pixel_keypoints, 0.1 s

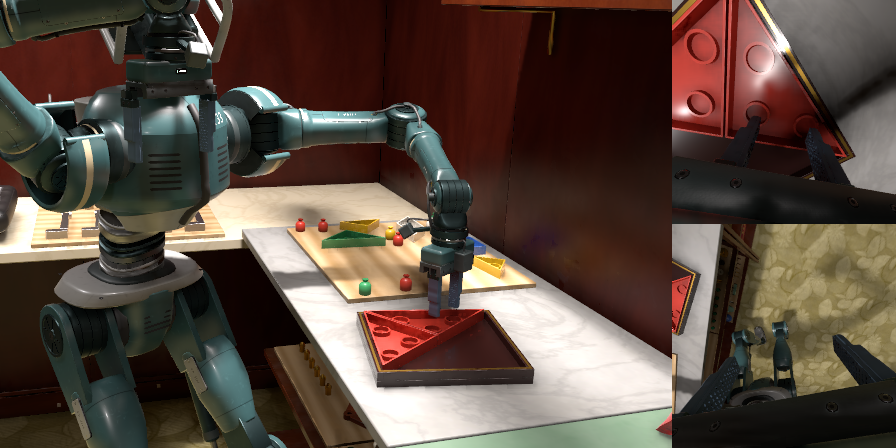R -226 -105 1099, -3 96 27, -66 18 -73, 110. L 203 152 1489, -2 97 26, 66 -18 73, 54. Base. Camera 600, 3 -96 -27

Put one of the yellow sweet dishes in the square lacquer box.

R334254500 L614514511614601502606609520 B500500500
